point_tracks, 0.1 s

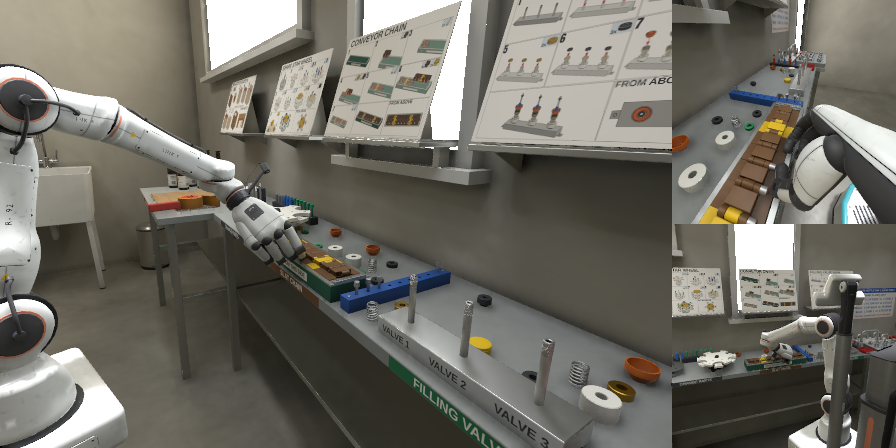R -100 86 933, 45 75 49, 53 22 -82, 9, tips 24 45 155, 25 89 157, 9 62 105, -14 58 94, -30 55 84. Base. Camera 364, 1 -97 -25
0: (271.4, 221.5, 0.875)
1: (293.8, 254.7, 0.945)
2: (298.7, 258.0, 0.922)
3: (0.024, 0.045, 0.155)
4: (0.025, 0.089, 0.157)
5: (0.009, 0.062, 0.105)
6: (-0.014, 0.058, 0.094)
7: (-0.030, 0.055, 0.084)
base: (0.000, 0.000, 0.000)

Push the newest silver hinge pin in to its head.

0: (272.6, 221.3, 0.876)
1: (295.0, 254.4, 0.947)
2: (299.9, 257.7, 0.923)
4: (0.025, 0.088, 0.157)
